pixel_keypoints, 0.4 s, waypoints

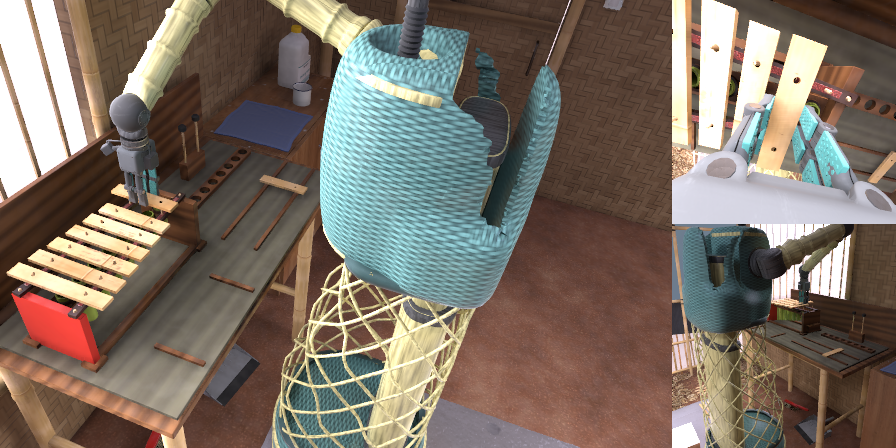R -499 -81 1334, -10 76 64, 33 -58 74, 35. Base. Camera 1084, 10 -76 -64

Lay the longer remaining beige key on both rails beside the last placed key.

R303402508304467510315452505 B500500500
